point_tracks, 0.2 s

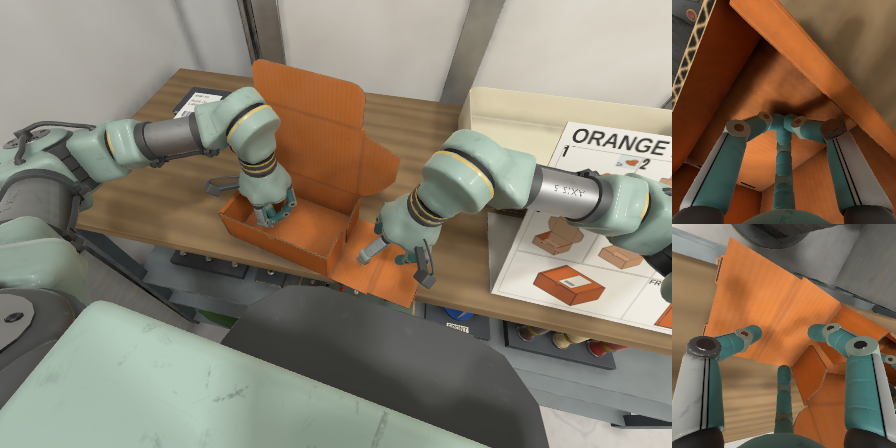R 85 45 543, -26 44 86, -87 -50 -1, 61, tips 0 -37 147, 34 20 147, -33 19 146. L -129 -15 628, 0 56 83, -71 -59 39, 0, tips 0 7 143, 6 -3 143, -5 -3 143. Base. Head 19 55. Camera 1363, 0 -57 -82
0: (413.9, 217.8, 0.440)
1: (400.7, 258.7, 0.544)
2: (362.5, 236.6, 0.543)
3: (0.000, -0.037, 0.147)
4: (0.034, 0.020, 0.147)
5: (-0.033, 0.019, 0.146)
10: (262.3, 176.5, 0.529)
11: (270.8, 212.9, 0.632)
12: (276.7, 218.4, 0.624)
13: (0.000, 0.007, 0.143)
14: (0.006, -0.003, 0.143)
15: (-0.005, -0.003, 0.143)
base: (0.000, 0.000, 0.000)
head: (0.325, 0.966)

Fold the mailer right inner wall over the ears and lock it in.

0: (444.8, 226.4, 0.427)
1: (411.5, 260.2, 0.533)
2: (382.5, 239.9, 0.524)
3: (0.000, -0.028, 0.145)
4: (0.023, 0.014, 0.144)
5: (-0.022, 0.013, 0.143)
10: (263.8, 180.4, 0.535)
11: (271.9, 216.3, 0.638)
12: (277.9, 221.9, 0.629)
13: (0.000, -0.005, 0.137)
14: (-0.008, 0.005, 0.133)
15: (0.009, 0.005, 0.133)
